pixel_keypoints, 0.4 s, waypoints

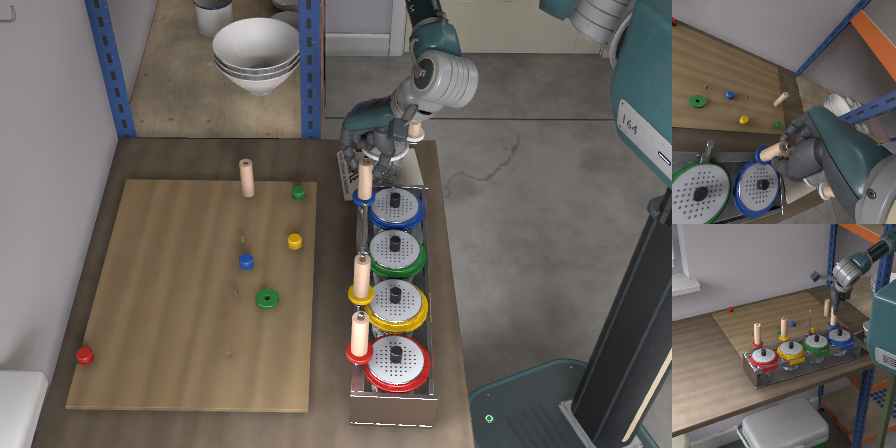R 47 -92 1281, -2 69 72, -87 -36 33, 14, tips 15 27 124, 16 66 125, 6 45 63, -10 42 57, -22 41 51. Base. Camera 1047, 1 -68 -73

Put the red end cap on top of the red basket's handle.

R535263456543367459519354461t500495500i500505500m500499511r500499507l501498508 B500500500
